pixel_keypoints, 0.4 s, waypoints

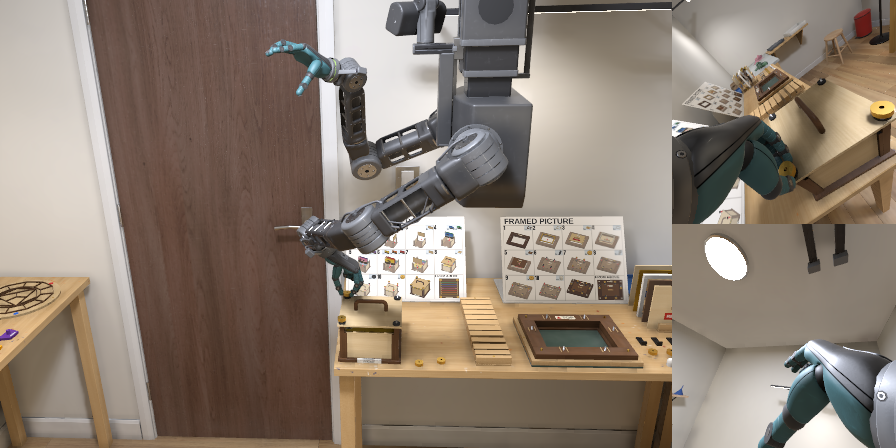R -121 -382 1490, -60 59 -54, -51 -81 -31, 96, tips 15 -12 123, 21 106 124, 4 106 125, -13 107 122. L 35 211 1858, 2 93 36, -99 -1 10, 17, tips 14 -30 124, 24 -62 125, 6 -62 124, -10 -43 55. Base. Camera 992, -3 -94 -35

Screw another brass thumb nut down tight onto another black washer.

R481241500t500500500 L509547500507599500514600499t502484495i499506498m500505499r500501501 B500500500
